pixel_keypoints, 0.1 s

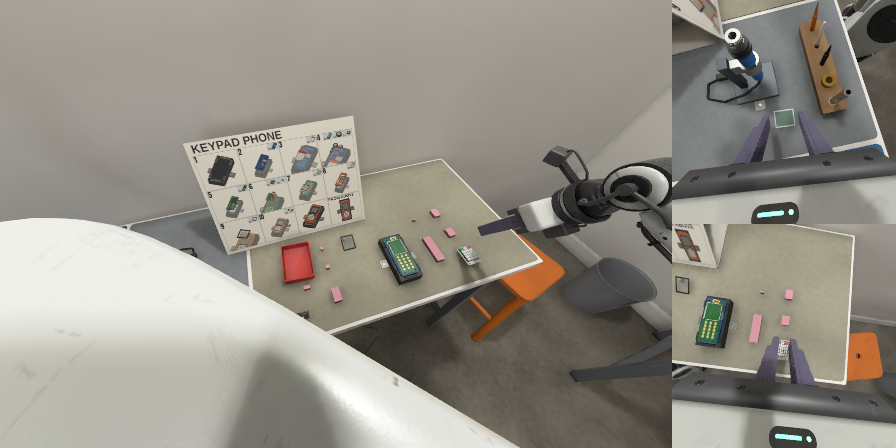R 368 11 536, -13 24 96, 95 -24 19, 18. L -487 190 506, 41 49 77, 22 77 -60, 53. Base. Head 28 52. Camera 558, 0 -62 -79

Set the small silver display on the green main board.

L214605509 B500500500
